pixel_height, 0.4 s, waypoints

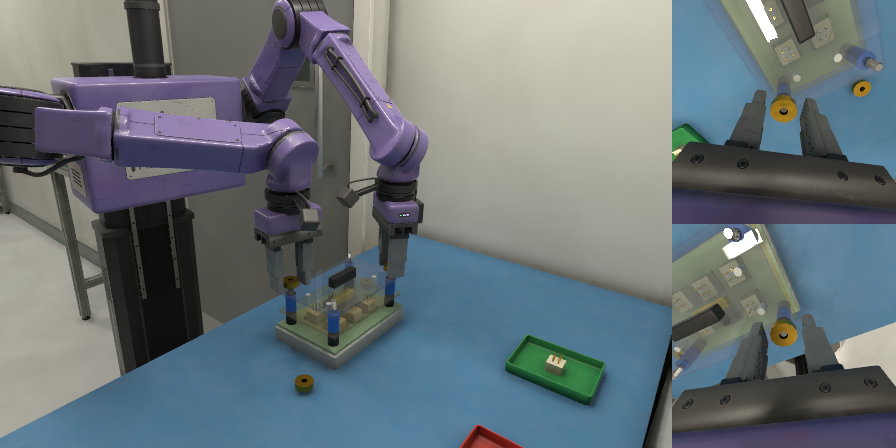R -69 344 667, 0 100 0, -81 0 -59, 39. L 101 344 728, 0 100 0, -21 0 98, 39. Base. Camera 457, 0 35 94, 100 -1 0

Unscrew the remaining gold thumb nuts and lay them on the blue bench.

R290278113500608500500 L390263112500608500500 B500500500
